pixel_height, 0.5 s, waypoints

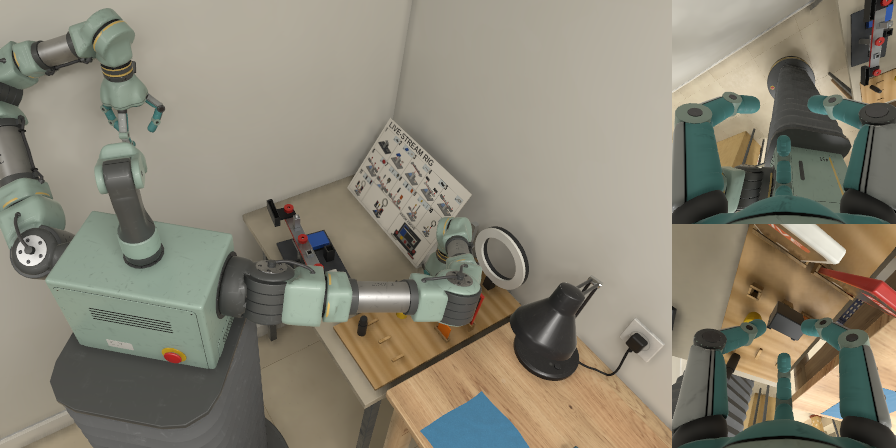R 345 1197 877, 0 100 0, 49 0 -87, 47, tips 0 -31 146, 27 15 147, -27 16 146. L -406 768 965, 0 100 -1, 83 1 56, 59, tips 0 38 139, 32 -19 139, -32 -19 139. Base. Camera 1340, 4 73 68, 100 -6 0

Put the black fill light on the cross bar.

R433293124500500500501t500499500i501501499m500500500 L134133571500500500501t500500500i500500500m500500500 B500501500
